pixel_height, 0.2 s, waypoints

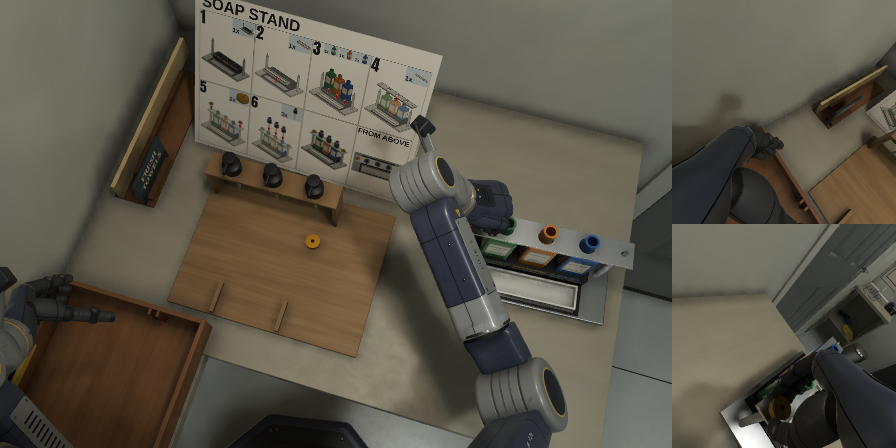R 214 928 361, 0 100 0, 98 0 18, 22, tips 14 27 124, 24 64 125, 6 65 126, -10 41 57, -22 42 51. L -376 875 212, 60 75 30, 75 -39 -53, 96, tips 15 12 123, 21 -106 124, 4 -106 125, -13 -107 122, -28 -104 102. Base. Camera 1072, -1 94 35, 100 1 0

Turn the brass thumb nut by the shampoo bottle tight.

R472215143500447500506t501497500i500504500m500502500r500500500l500500500 L083298197 B500500500
